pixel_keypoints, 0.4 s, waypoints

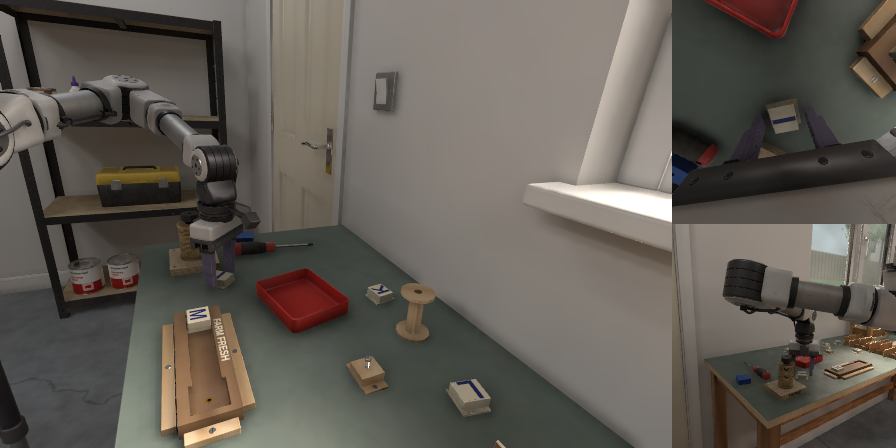R -236 100 710, -7 94 34, -26 31 -91, 56. Base. Camera 1170, 5 -94 -34

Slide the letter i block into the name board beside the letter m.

R381489499387569464381575536 B500500500
